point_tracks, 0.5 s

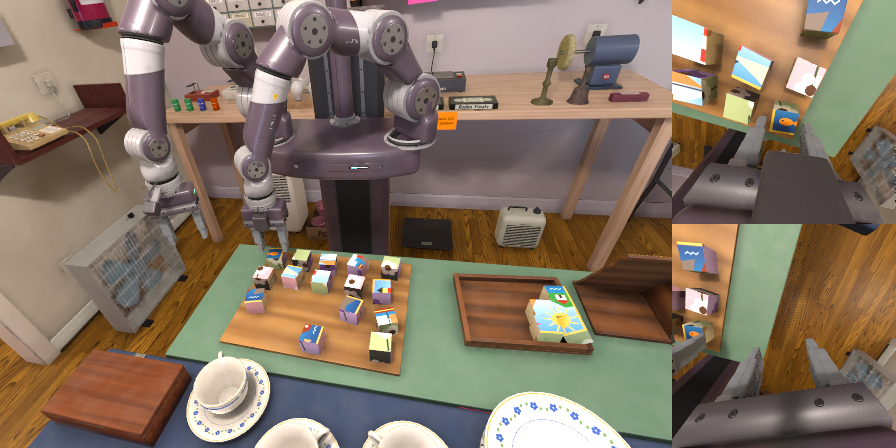R -345 25 787, 9 80 59, -96 23 -16, 60. L -155 52 837, 9 80 59, -99 3 11, 49. Base. Camera 1357, -9 -80 -59
0: (167.7, 189.7, 0.716)
1: (204.8, 229.9, 0.794)
2: (169.6, 237.9, 0.781)
10: (262.0, 203.7, 0.766)
11: (259.1, 244.4, 0.841)
12: (286.0, 243.8, 0.833)
base: (0.000, 0.000, 0.000)

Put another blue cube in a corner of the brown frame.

0: (167.8, 189.7, 0.716)
1: (204.9, 230.0, 0.794)
2: (169.6, 237.9, 0.781)
10: (263.6, 211.4, 0.778)
11: (260.7, 250.8, 0.853)
12: (287.2, 250.3, 0.846)
